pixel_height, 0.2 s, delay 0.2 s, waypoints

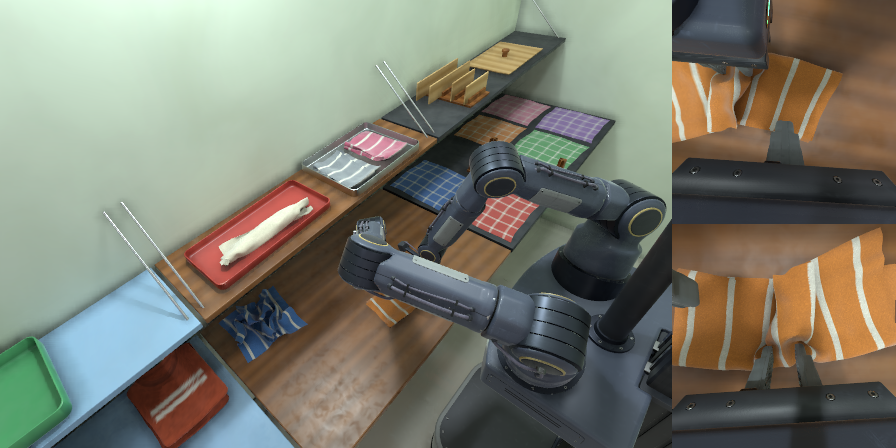R 161 984 717, -13 98 11, 64 0 77, 26. L 57 942 707, 14 98 -11, -64 1 -77, 0. Base. Camera 1013, -7 69 73, 100 10 0

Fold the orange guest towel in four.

R417281062500500500500 L382291061500500500501 B500501500
